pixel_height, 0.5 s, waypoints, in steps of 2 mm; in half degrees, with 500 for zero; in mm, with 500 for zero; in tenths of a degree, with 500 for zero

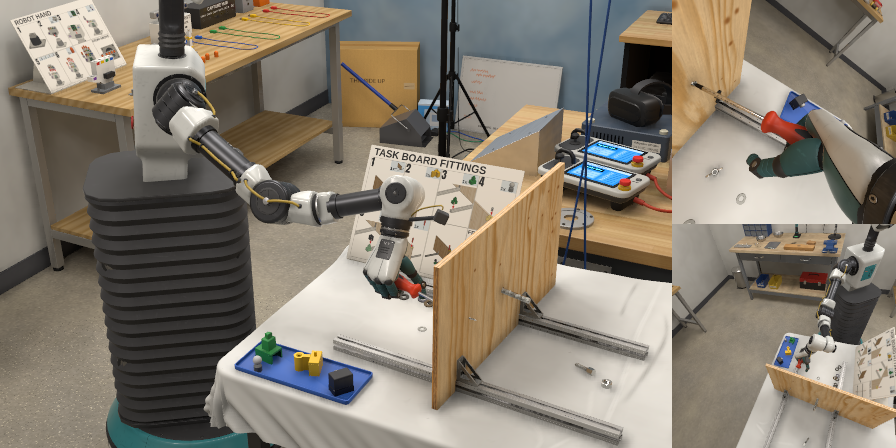R 96 981 1652, 20 97 13, -56 22 -80, 0, tips 53 16 119, 18 29 73, 5 34 68, -9 33 61, -24 37 53. Base. Camera 1853, -1 44 90, 100 3 0

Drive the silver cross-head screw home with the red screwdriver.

R392306434466490530501t500500500i500499500m501502497r501503495l502501500 B500500500
